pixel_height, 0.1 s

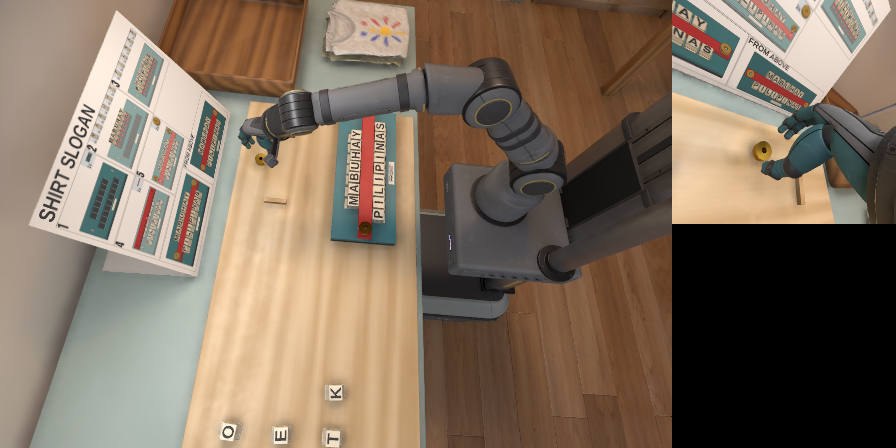R -125 681 449, 0 100 0, -83 0 56, 45, tips 12 11 105, 20 68 105, 5 68 105. Base. Camera 739, 6 93 37, 100 -7 0

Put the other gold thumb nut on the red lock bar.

R259150052500500500494t500504500i500496500m500496500 B500500500
